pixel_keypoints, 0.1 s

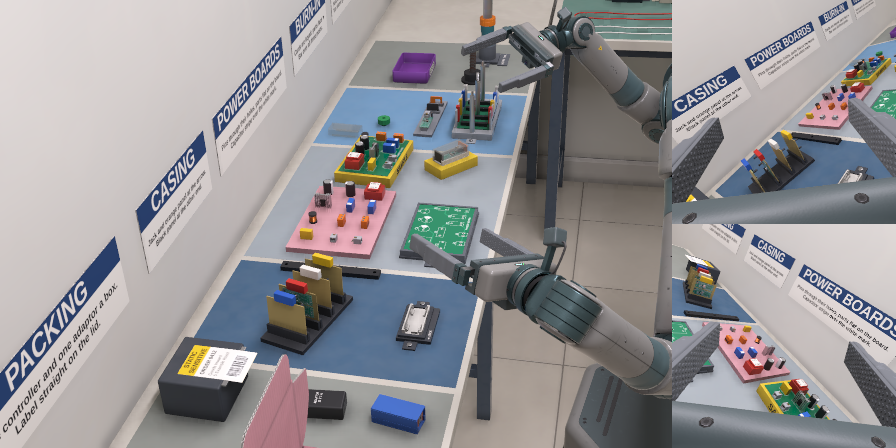R 331 -347 2158, -86 37 -35, -51 -67 54, 128. L 183 26 1519, -51 -36 78, 85 -6 52, 128. Base. Camera 1871, -7 -85 -53

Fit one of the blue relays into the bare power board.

R689241499667295499628237499 L665570499652520499578529499 B505522564
